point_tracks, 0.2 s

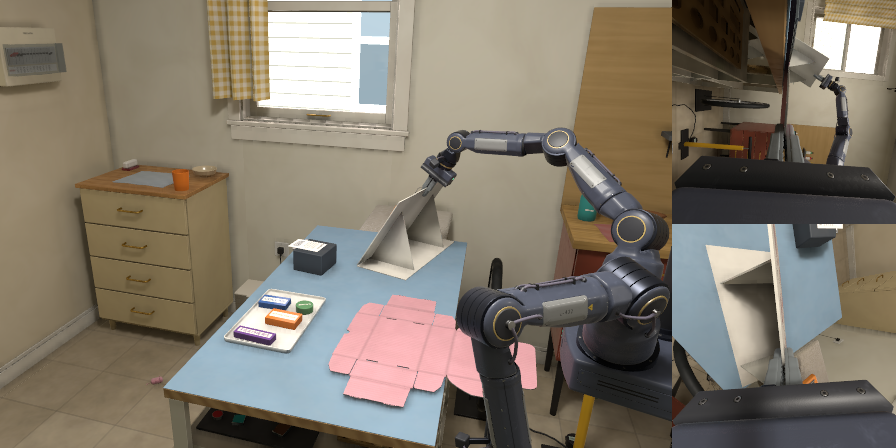R 310 -113 1867, -43 71 55, -71 -65 28, 3. L 349 386 1202, 6 -34 94, 1 -94 -34, 2. Base. Camera 776, 1 -94 -34
0: (441.6, 164.6, 1.801)
1: (425.6, 193.0, 1.864)
2: (420.7, 188.9, 1.871)
10: (501.8, 430.8, 1.090)
11: (489.6, 389.2, 1.199)
12: (488.6, 397.3, 1.206)
base: (0.000, 0.000, 0.000)

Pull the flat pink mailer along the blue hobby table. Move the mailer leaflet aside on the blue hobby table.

0: (441.6, 164.7, 1.801)
1: (425.3, 192.8, 1.865)
2: (421.0, 189.3, 1.870)
10: (506.6, 439.2, 1.067)
11: (492.2, 396.5, 1.177)
12: (491.2, 403.9, 1.184)
